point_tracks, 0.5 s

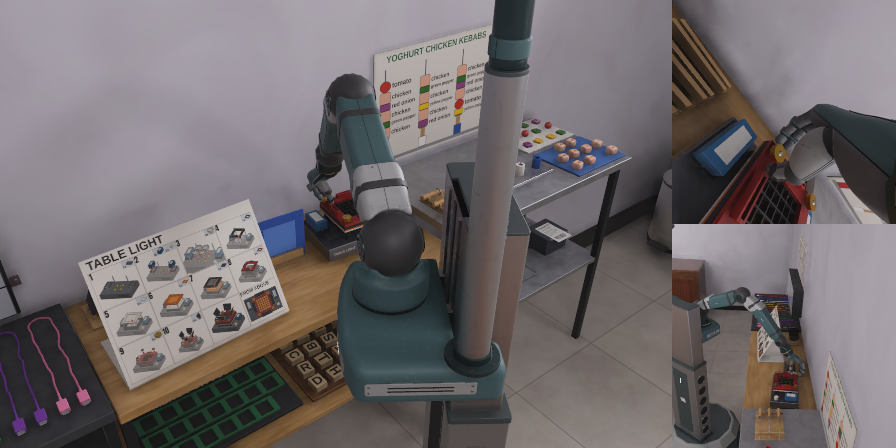R -29 -75 1809, 29 72 63, -55 -42 72, 31, tips 15 24 124, 24 70 125, 6 70 125. Base. Camera 1033, -3 -84 -54
0: (312.4, 165.4, 1.733)
1: (329.9, 200.7, 1.791)
2: (320.5, 193.9, 1.828)
3: (0.015, 0.024, 0.124)
4: (0.024, 0.070, 0.125)
5: (0.006, 0.070, 0.125)
base: (0.000, 0.000, 0.000)

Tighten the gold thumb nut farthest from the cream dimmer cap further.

0: (312.5, 165.7, 1.734)
1: (327.5, 199.2, 1.801)
2: (322.8, 195.9, 1.819)
3: (0.015, 0.031, 0.124)
4: (0.024, 0.064, 0.125)
5: (0.006, 0.061, 0.126)
